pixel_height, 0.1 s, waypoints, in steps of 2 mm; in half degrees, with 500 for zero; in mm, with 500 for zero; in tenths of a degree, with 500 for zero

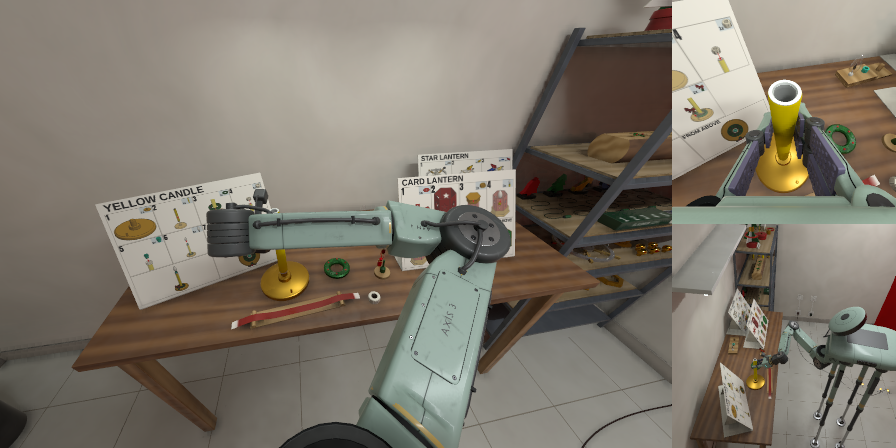R -156 360 470, 2 59 81, 100 1 -3, 23. Base. Camera 1343, 0 59 81, 100 0 0

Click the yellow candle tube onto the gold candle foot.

R276231488500500500477 B500500500
